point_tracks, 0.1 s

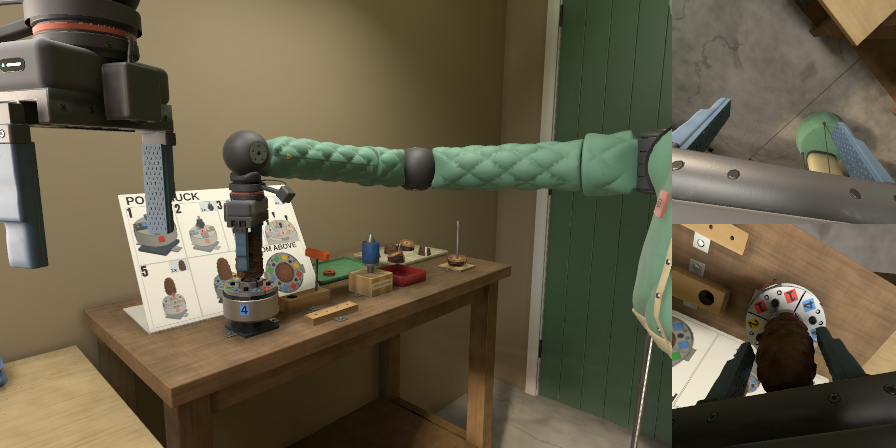R -170 70 900, 1 99 16, -15 16 -98, 68. L -168 5 331, 1 99 16, 30 -15 94, 110. Base. Camera 350, -1 -99 -16
0: (247.1, 198.2, 0.881)
1: (256.5, 253.6, 0.943)
2: (241.5, 264.0, 0.857)
10: (88.3, 57.8, 0.312)
11: (162.8, 217.4, 0.392)
12: (19.0, 248.4, 0.269)
base: (0.000, 0.000, 0.000)

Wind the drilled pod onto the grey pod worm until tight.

0: (246.8, 198.2, 0.881)
1: (245.7, 253.9, 0.941)
2: (252.8, 263.6, 0.859)
10: (87.9, 58.0, 0.312)
11: (162.6, 217.5, 0.392)
12: (18.7, 248.7, 0.270)
